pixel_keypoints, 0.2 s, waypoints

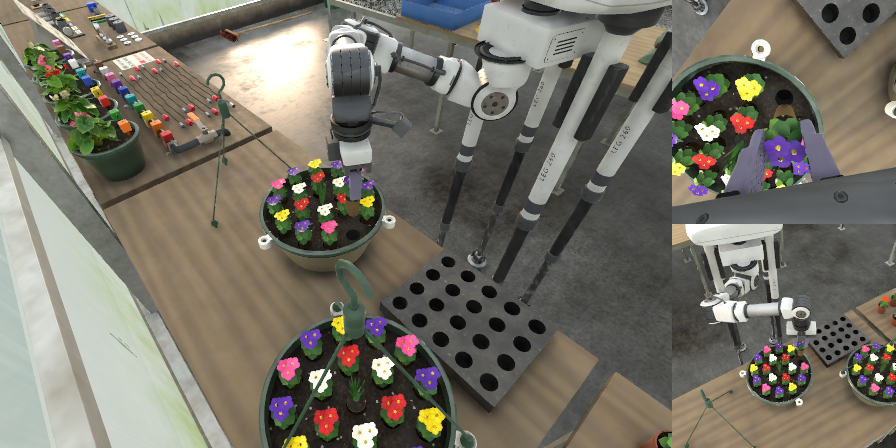R 34 -73 691, 6 68 73, 14 72 -68, 33. Base. Camera 1557, -5 -68 -73

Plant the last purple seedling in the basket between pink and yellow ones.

R515364501514431498519455504 B500500500
